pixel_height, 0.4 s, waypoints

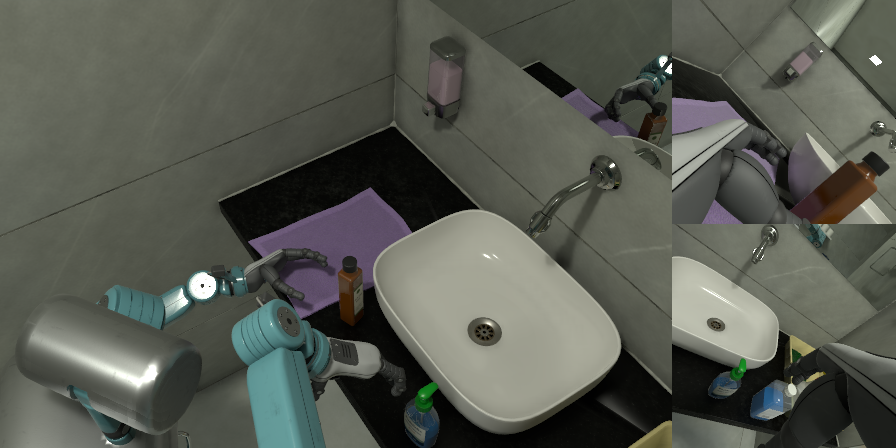R -11 918 496, 0 100 0, 99 0 14, 96, tips 15 -12 123, 21 106 124, 4 106 125. L -100 1146 874, 90 -1 -44, -44 -1 -90, 86, tips 15 3 124, 21 -97 125, 4 -97 125. Base. Camera 1235, -3 75 66, 100 4 0

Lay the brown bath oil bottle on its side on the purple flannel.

R353387316 L319281088500494500489t500495500i500506500m500505500
